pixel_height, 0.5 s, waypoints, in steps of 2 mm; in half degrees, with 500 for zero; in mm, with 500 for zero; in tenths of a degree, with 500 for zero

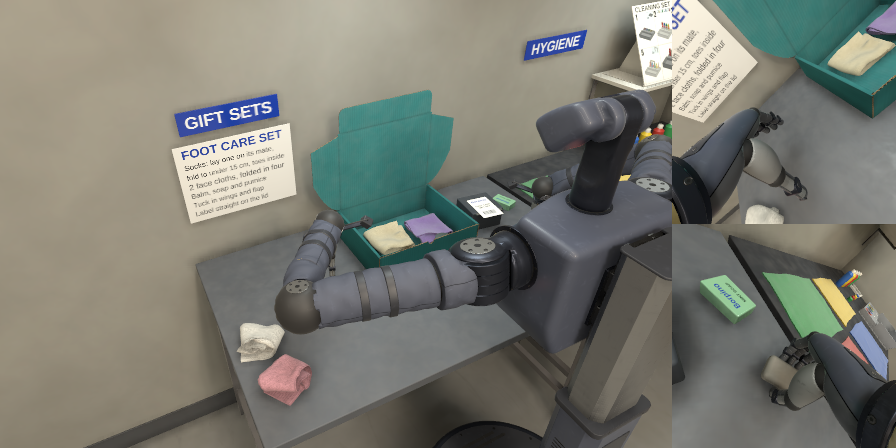R 671 992 1368, 0 100 -1, 57 0 82, 44, tips 15 18 124, 21 77 125, 4 78 125, -13 77 122, -28 79 109. L -56 846 1011, -1 100 0, 28 0 -96, 96, tips 15 13 123, 21 -106 124, 4 -106 125, -13 -107 121, -27 -101 104. Base. Camera 1809, -2 58 81, 100 3 0

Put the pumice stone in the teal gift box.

R535221409501501500497t500499500i500500500m500493500r500499500l500494500 L325260482500501500500t500500500i500500500m500499499r500500500l499497498 B500500500
